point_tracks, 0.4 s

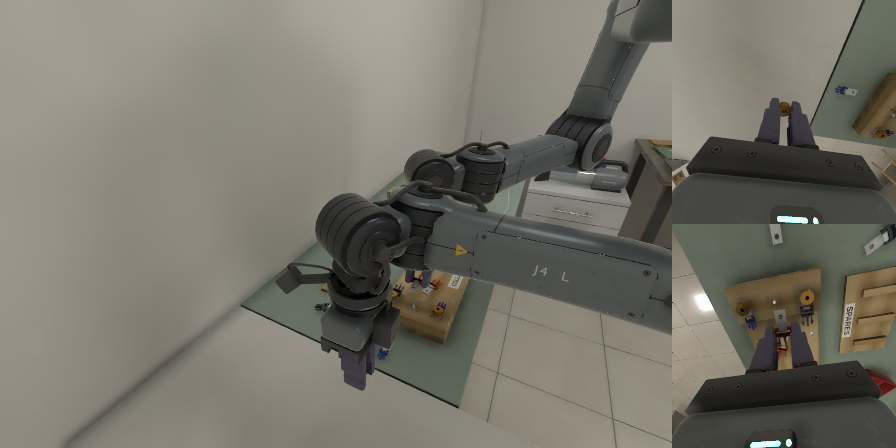R 160 102 637, 4 88 47, -85 -22 47, 21. L 31 193 433, 4 88 47, 50 -43 75, 16. Base. Camera 1279, -4 -88 -47
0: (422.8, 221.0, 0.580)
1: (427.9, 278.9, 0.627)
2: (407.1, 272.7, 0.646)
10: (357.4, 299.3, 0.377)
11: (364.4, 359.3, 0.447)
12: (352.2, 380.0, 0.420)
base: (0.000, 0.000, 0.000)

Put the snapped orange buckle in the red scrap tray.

0: (407.4, 197.0, 0.669)
1: (408.4, 248.1, 0.720)
2: (399.8, 245.6, 0.730)
10: (357.4, 299.0, 0.377)
11: (361.8, 363.4, 0.441)
12: (355.0, 374.9, 0.426)
